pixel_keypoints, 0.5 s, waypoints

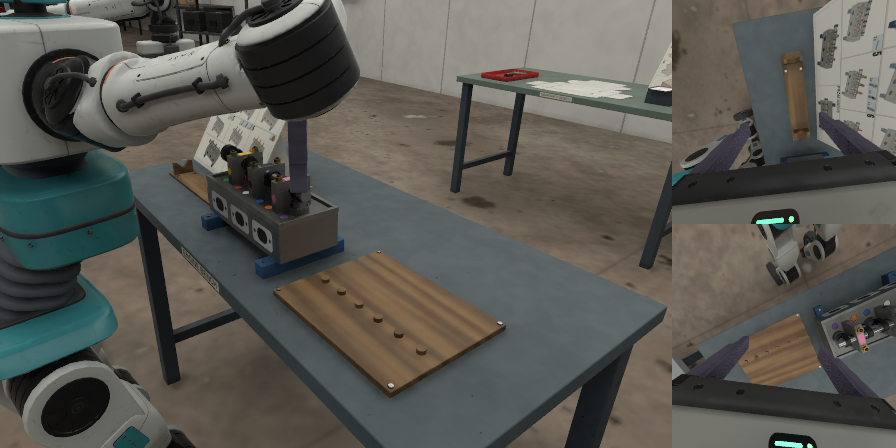R -56 -86 769, -1 90 43, -5 -43 90, 128. L -412 -293 1276, -1 90 43, 80 -25 54, 128. Base. Camera 504, 1 -90 -43

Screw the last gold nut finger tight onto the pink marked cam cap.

done
